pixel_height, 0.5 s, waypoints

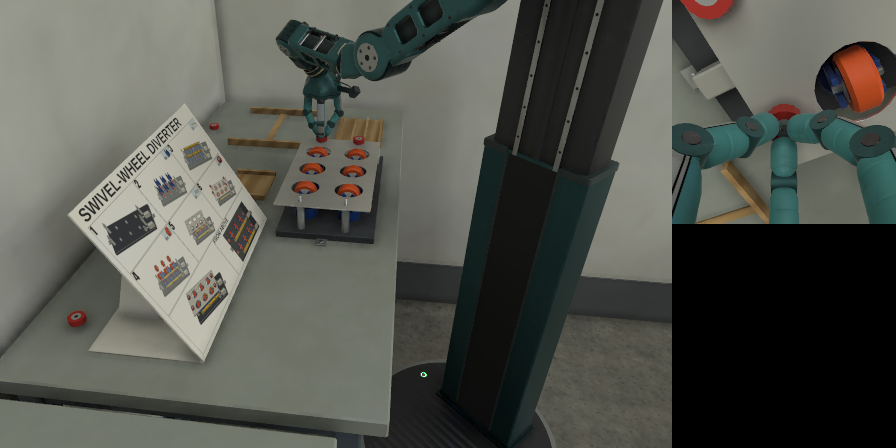R -32 520 1227, -2 100 1, -89 -1 -46, 7, tips 0 -13 152, 10 6 151, -9 5 152. Base. Camera 632, 0 55 84, 100 -1 0

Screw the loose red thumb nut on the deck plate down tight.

R321128116500449499503t500501501i502501501m498502501 B500500499
